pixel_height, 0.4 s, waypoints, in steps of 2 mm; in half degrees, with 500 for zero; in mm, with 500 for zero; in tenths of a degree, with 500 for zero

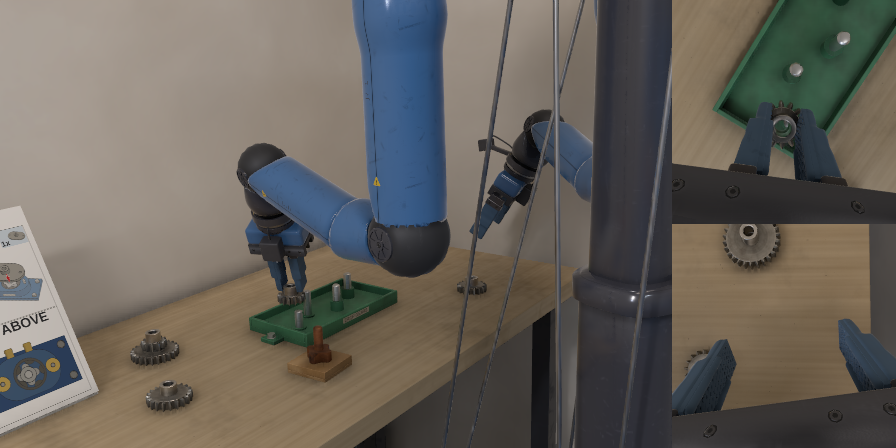R 284 391 1464, -42 86 30, 51 -5 86, 94. L -96 403 1195, 11 93 35, 95 0 -30, 23. Base. Camera 1375, -1 25 97, 100 5 0

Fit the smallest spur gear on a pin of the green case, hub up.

R486222492 L297294475499501500477 B500500500
